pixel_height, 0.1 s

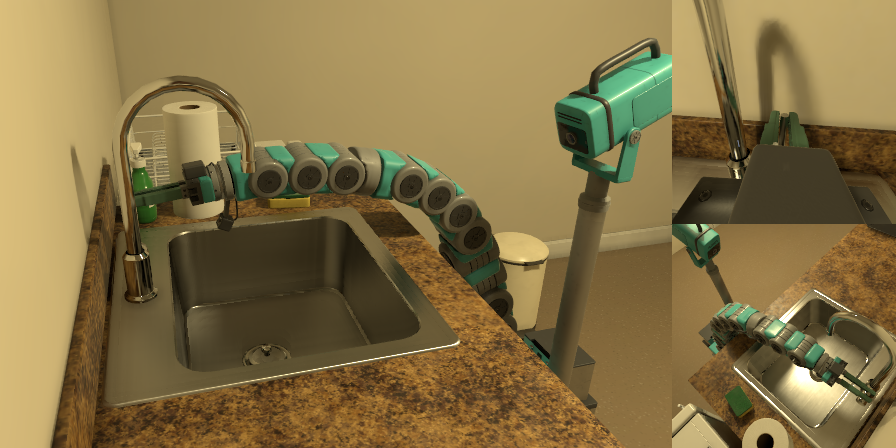R -343 389 923, -93 10 -35, -35 6 94, 11. Camera 705, 0 42 91, 100 -1 0

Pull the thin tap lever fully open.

R133201315502500500496
